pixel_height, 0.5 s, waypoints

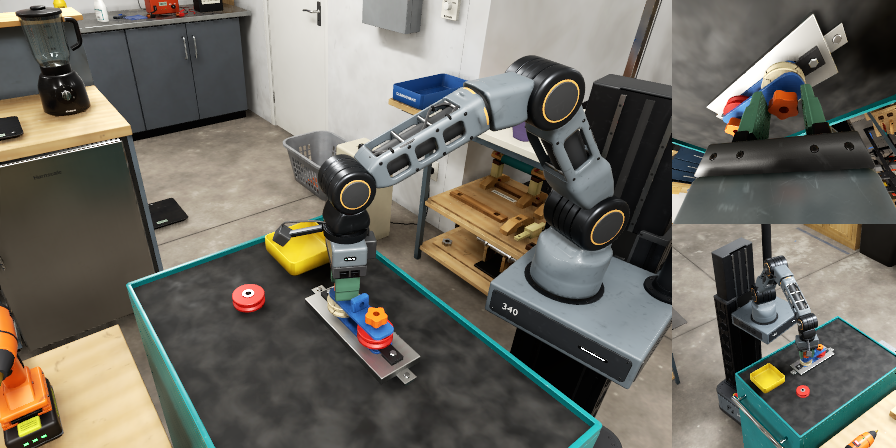R 16 523 637, 0 100 0, -14 0 99, 40. Base. Camera 598, 0 54 84, 100 0 0

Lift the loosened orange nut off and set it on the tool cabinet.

R344282076500573500500 B500500500
